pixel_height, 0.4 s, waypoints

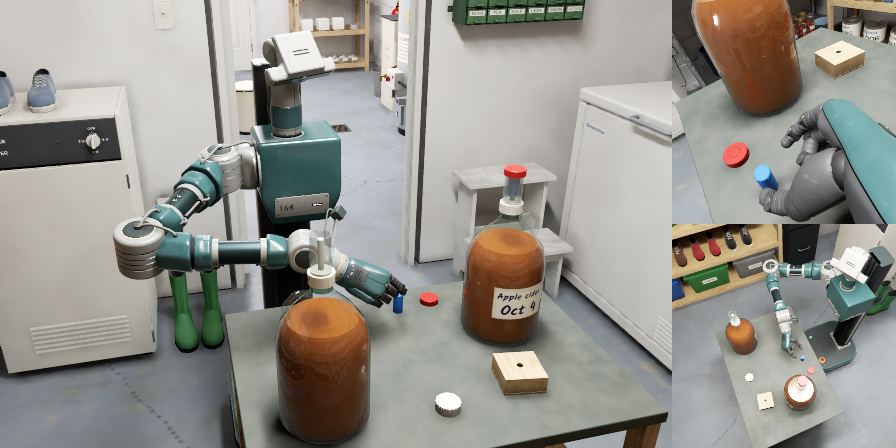R 106 713 1191, 46 67 59, 78 1 -62, 31, tips 15 15 125, 15 78 125, 6 44 75, -10 40 66, -22 39 60. Base. Camera 792, -1 43 90, 100 1 0

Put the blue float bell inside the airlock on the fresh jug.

R391289067500499500499t500501500i500500500m500500500r499500499l500501500 B500500500
